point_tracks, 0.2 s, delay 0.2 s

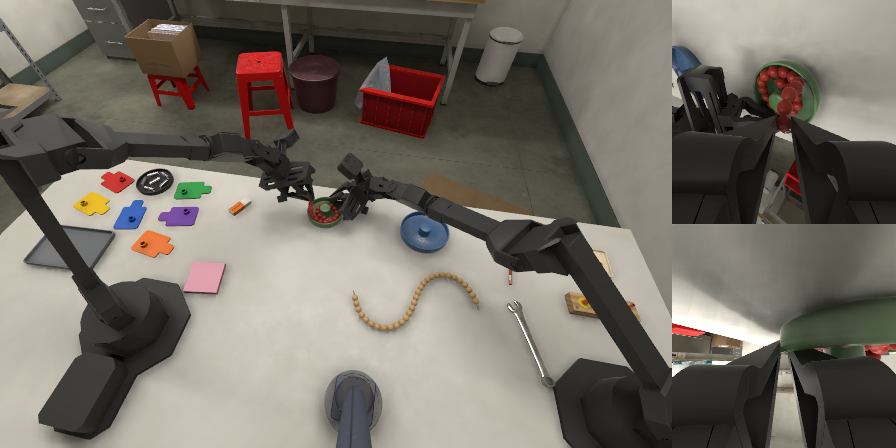R -13 -71 858, -75 3 66, -44 73 -53, 5. L -66 -70 790, 55 40 74, -81 6 58, 12. Camera 660, 0 -60 -80
0: (366.1, 193.1, 0.778)
1: (332.4, 193.9, 0.864)
2: (328.3, 200.1, 0.851)
10: (275.9, 170.7, 0.702)
11: (303.8, 196.1, 0.799)
12: (313.6, 194.7, 0.781)

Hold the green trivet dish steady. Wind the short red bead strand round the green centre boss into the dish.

0: (366.1, 193.1, 0.778)
1: (332.0, 194.5, 0.863)
2: (328.7, 199.5, 0.852)
10: (281.7, 172.4, 0.715)
11: (307.1, 196.5, 0.815)
12: (313.5, 197.6, 0.802)
